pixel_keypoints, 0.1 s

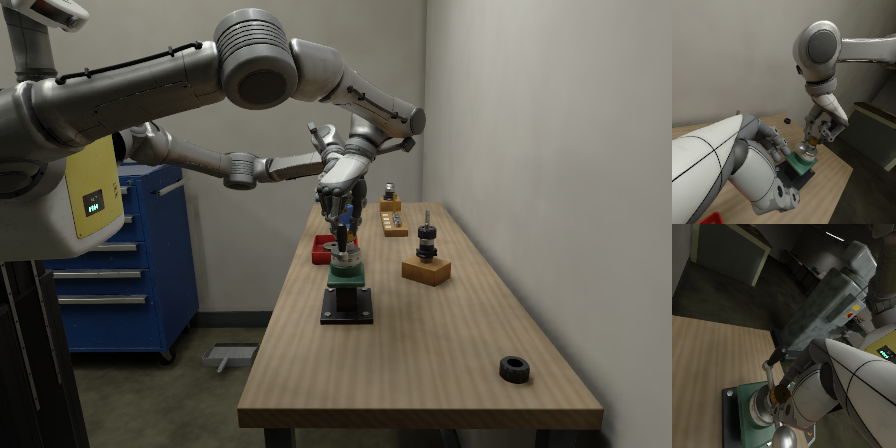R 19 15 853, 3 96 27, -70 22 -68, 12, tips 15 31 134, 17 71 136, 7 48 68, -11 46 60. L -11 -62 1020, -39 76 -52, -87 -11 48, 47, tips 13 -19 134, 26 -82 135, 6 -83 135, -11 -43 71. Camera 413, -3 -96 -28

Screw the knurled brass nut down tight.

R506418501512508492503511511t501516495i502482494m500500500r500499501 L514405500483457499505460502t500500500i499500500m500500500r500500499
